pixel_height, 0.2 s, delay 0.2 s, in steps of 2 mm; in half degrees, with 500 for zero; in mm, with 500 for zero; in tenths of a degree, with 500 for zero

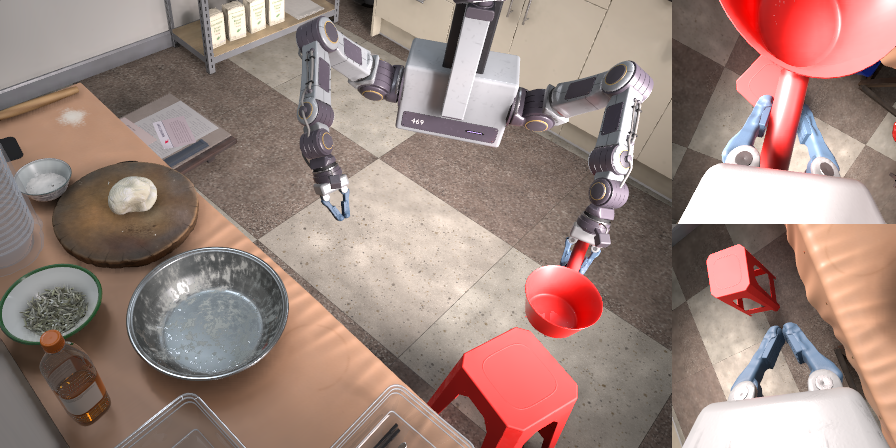R 73 996 947, 38 79 -49, -84 6 -54, 0. L 599 998 822, -22 88 -41, -88 0 48, 22. Base. Camera 1897, 4 74 68, 100 -6 0

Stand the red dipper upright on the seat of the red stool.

R340214451500500500500 L572264450500500500478 B465511546
